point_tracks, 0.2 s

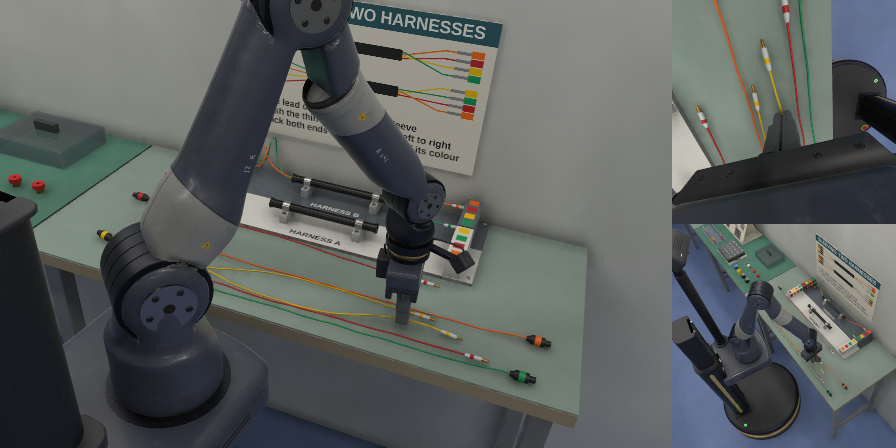R 106 144 994, -1 84 55, -24 53 -81, 1. Base. Camera 691, 6 -83 -55
0: (407.3, 252.4, 0.928)
1: (402.8, 309.2, 1.003)
2: (400.7, 317.8, 0.986)
base: (0.000, 0.000, 0.000)

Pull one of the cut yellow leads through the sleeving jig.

0: (384.4, 231.6, 0.930)
1: (384.9, 290.2, 1.003)
2: (383.7, 298.2, 0.987)
base: (0.000, 0.000, 0.001)
